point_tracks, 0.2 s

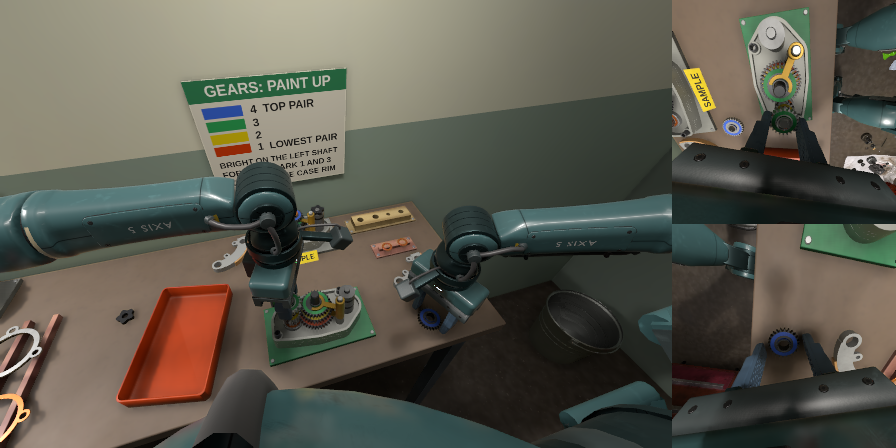R 176 166 515, 0 73 69, -63 -54 56, 51. L -77 122 449, 0 73 69, -8 69 -72, 35. Base. Camera 497, 0 -72 -69
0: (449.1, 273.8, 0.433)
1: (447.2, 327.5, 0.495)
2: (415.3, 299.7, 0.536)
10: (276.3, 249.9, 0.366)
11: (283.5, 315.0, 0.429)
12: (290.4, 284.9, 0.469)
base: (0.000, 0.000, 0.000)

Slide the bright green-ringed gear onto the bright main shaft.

0: (448.2, 275.8, 0.436)
1: (446.4, 328.9, 0.499)
2: (414.8, 301.1, 0.539)
10: (276.9, 252.9, 0.371)
11: (286.3, 306.8, 0.446)
12: (288.7, 295.9, 0.460)
